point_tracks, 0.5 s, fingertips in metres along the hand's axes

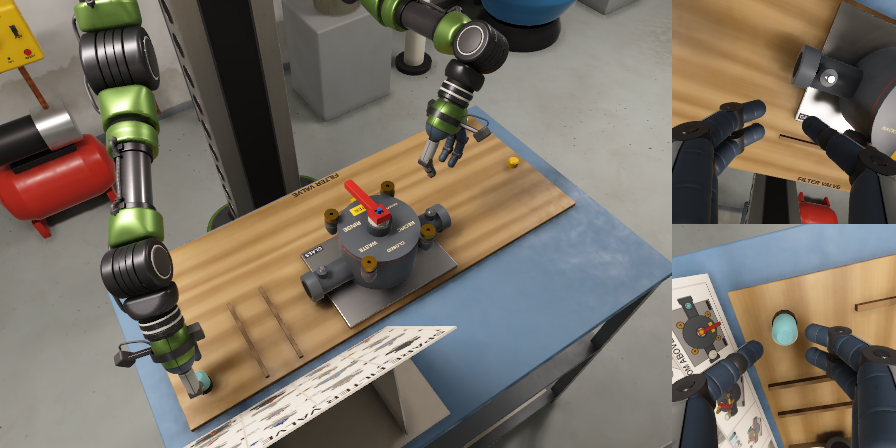R -241 248 855, 4 60 80, -42 -71 56, 36, tips 0 -27 145, 12 26 147, -12 26 146. L 207 -119 1010, 4 65 76, -72 55 -43, 32, tips 0 25 145, 12 -24 147, -12 -24 147. Base. Camera 903, -5 -61 -79
0: (170.9, 340.2, 0.759)
1: (196.7, 384.9, 0.839)
2: (188.0, 355.7, 0.870)
3 thumb: (0.000, -0.027, 0.145)
4 index: (0.012, 0.026, 0.147)
5 middle: (-0.012, 0.026, 0.146)
10: (446.5, 114.4, 0.919)
11: (430.6, 169.8, 0.999)
12: (447.0, 156.7, 1.021)
13 thumb: (0.000, 0.025, 0.145)
14 index: (0.012, -0.024, 0.147)
15 middle: (-0.012, -0.024, 0.147)
base: (0.000, 0.000, 0.000)

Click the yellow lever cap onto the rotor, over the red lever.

0: (171.0, 340.0, 0.759)
1: (196.9, 384.9, 0.839)
2: (188.1, 355.4, 0.870)
4 index: (0.012, 0.027, 0.147)
5 middle: (-0.012, 0.026, 0.147)
10: (493.5, 109.7, 0.995)
11: (477.3, 161.7, 1.075)
12: (488.0, 147.6, 1.101)
14 index: (0.012, -0.023, 0.147)
15 middle: (-0.012, -0.023, 0.147)
